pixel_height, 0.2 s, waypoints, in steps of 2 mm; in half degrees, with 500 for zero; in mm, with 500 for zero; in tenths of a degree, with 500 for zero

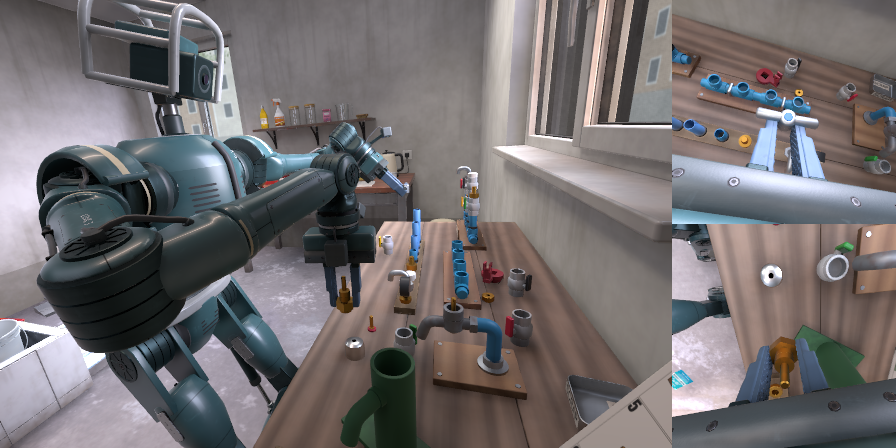R -8 268 467, 0 100 -1, 98 0 -19, 27. L 161 159 814, 68 71 -18, -26 0 -96, 16. Base. Camera 1222, -2 28 96, 100 9 0

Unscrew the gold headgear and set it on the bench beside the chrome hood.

R325339437500512501473 L401189532500500500484 B500500500
